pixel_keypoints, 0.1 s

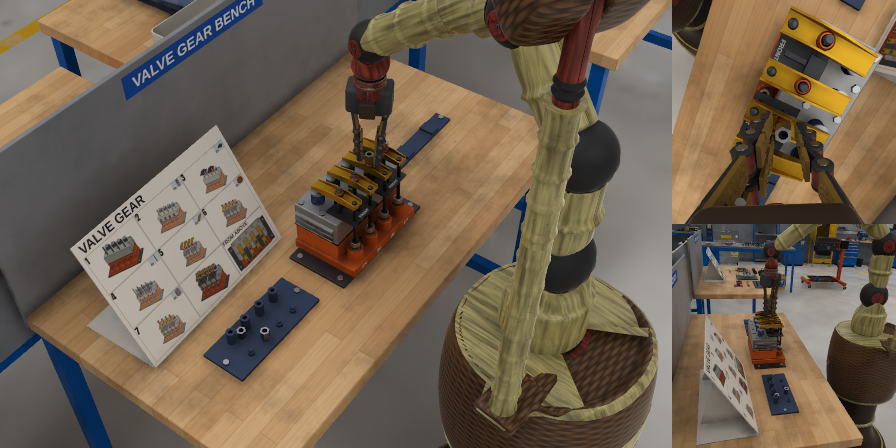R 69 -149 1832, 2 68 73, -99 -10 11, 24. Base. Camera 1451, -2 -69 -72

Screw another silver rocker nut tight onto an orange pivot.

R532325500538392500525391500 B500500500
